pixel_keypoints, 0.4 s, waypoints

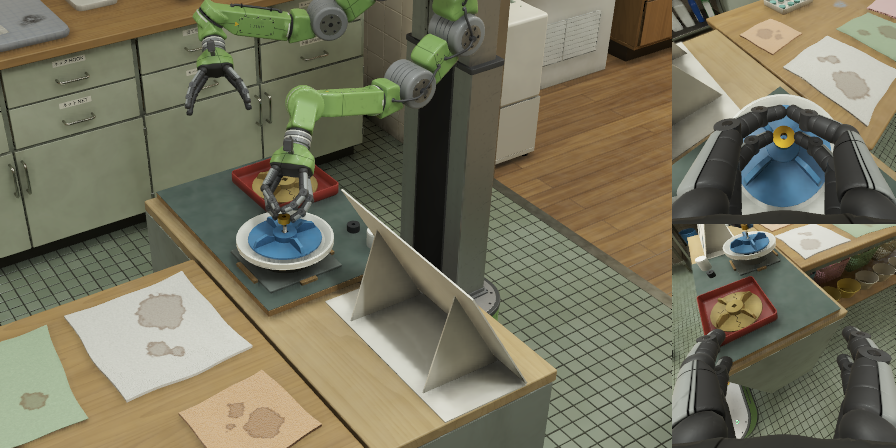R -294 -298 2622, 11 93 -34, -99 10 -5, 126, tips 18 -74 147, 18 74 147, -18 74 147, -18 -74 147. L -111 -25 2219, -17 94 -31, -98 -12 18, 0, tips 18 9 143, 18 -5 142, -18 -19 146, -18 19 146. Base. Camera 1353, 0 -83 -55

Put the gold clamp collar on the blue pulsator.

R379258500411317500353325500 L457411504441488504453491503t500499499i500501499m500515495r500485494 B500500500
